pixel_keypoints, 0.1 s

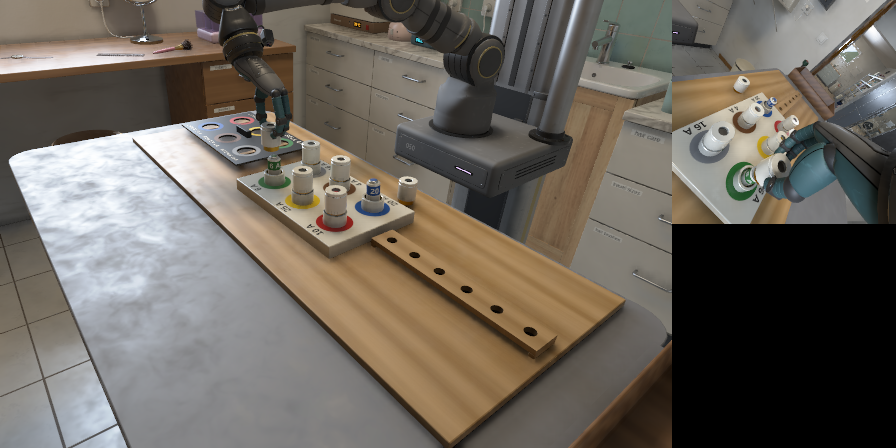R -109 -161 790, -5 86 51, 66 41 -63, 27, tips 13 19 104, 20 58 105, 5 58 105. Base. Camera 408, 4 -86 -52

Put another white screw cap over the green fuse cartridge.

R436250500432356493444364506t501519495i499492498m500490496 B500500500
